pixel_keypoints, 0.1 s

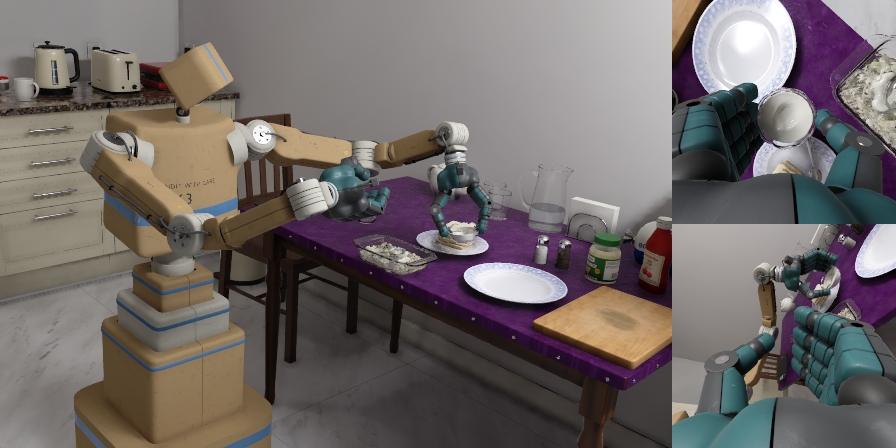R 70 -90 1800, 49 -14 86, 24 97 3, 26, tips 0 -28 180, 43 24 184, 14 24 184, -14 24 184, -43 24 184. L 361 7 2089, 11 99 -11, -99 12 7, 77, tips 0 57 180, 43 -46 184, 14 -46 184, -14 -46 184, -43 -46 184. Camera 765, 6 -95 -32

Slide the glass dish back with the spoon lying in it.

R505437496526418497530442497t500500500i500500500m500500500r500501500l500500500 L621440500612504500640499500t500470496i500513498m500514498r500514498l500513498
